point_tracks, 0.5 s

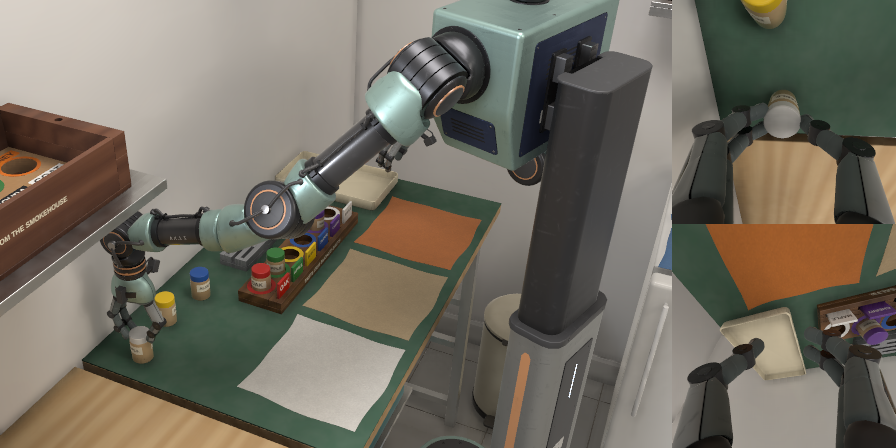R 141 -161 2005, -28 69 67, -61 42 -68, 44, tips 0 -31 146, 12 30 146, -12 30 147. L -387 214 1583, -2 84 54, 91 24 -35, 32, tips 0 24 145, 12 -24 146, -12 -24 147. Base. Camera 1106, 2 -84 -54
0: (407.7, 121.6, 1.925)
1: (398.5, 154.1, 2.027)
2: (384.2, 163.3, 1.984)
3: (0.000, -0.031, 0.146)
4: (0.012, 0.030, 0.146)
5: (-0.012, 0.030, 0.147)
10: (131.6, 282.5, 1.519)
11: (149.8, 335.1, 1.574)
12: (128.2, 327.7, 1.592)
13: (0.000, 0.024, 0.145)
14: (0.012, -0.024, 0.146)
15: (-0.012, -0.024, 0.147)
base: (0.000, 0.000, 0.000)

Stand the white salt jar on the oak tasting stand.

0: (407.8, 121.6, 1.925)
1: (398.5, 154.0, 2.027)
2: (384.2, 163.3, 1.984)
3: (0.000, -0.030, 0.146)
5: (-0.012, 0.031, 0.147)
10: (131.7, 275.3, 1.512)
11: (146.9, 327.3, 1.570)
12: (131.4, 322.0, 1.583)
13: (0.000, 0.009, 0.140)
14: (0.012, -0.012, 0.143)
15: (-0.012, -0.012, 0.143)
